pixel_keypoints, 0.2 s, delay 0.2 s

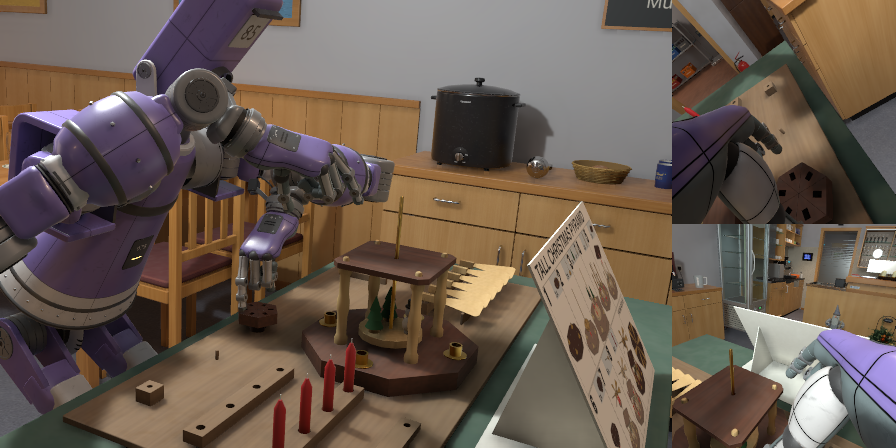R -19 -32 957, 26 71 65, 95 -9 -28, 59, tips 15 -4 124, 15 97 125, 6 43 75, -10 41 66. L -132 117 1162, -6 97 25, 36 -21 91, 59, tips 15 3 124, 15 -97 125, 6 -44 74, -10 -40 66. Base. Camera 485, 6 -97 -25

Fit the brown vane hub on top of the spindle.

R459360500457468501514458499t501500500i500500500m500500500r500500500 L423502501431595499411615503t500501500i501500500m500500500r500500500 B500500500
